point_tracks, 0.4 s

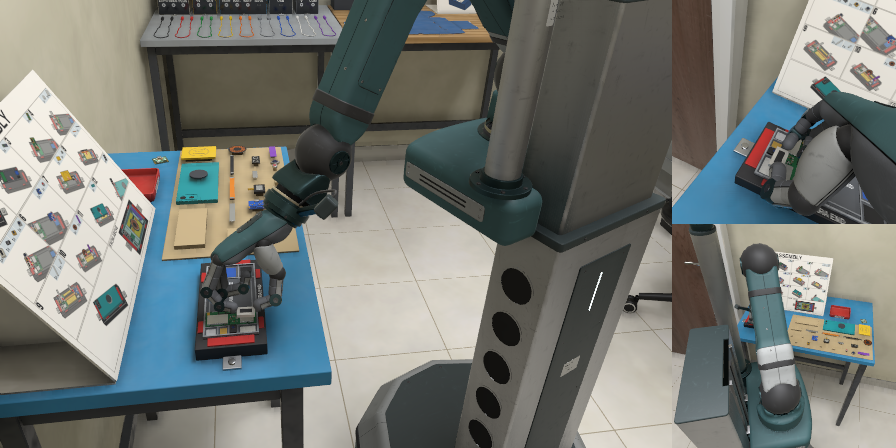R -120 118 754, 3 99 14, -99 5 -13, 10, tips 18 29 107, 18 63 108, 7 44 69. Base. Camera 542, 3 -85 -53
0: (239.0, 222.7, 0.738)
1: (255.5, 312.1, 0.756)
2: (232.8, 313.7, 0.752)
3: (0.018, 0.029, 0.107)
4: (0.018, 0.063, 0.108)
5: (0.007, 0.044, 0.069)
base: (0.000, 0.000, 0.000)

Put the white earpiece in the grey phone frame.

0: (241.1, 235.1, 0.736)
1: (257.3, 324.0, 0.756)
2: (236.8, 325.8, 0.752)
3: (0.017, 0.030, 0.105)
4: (0.018, 0.061, 0.107)
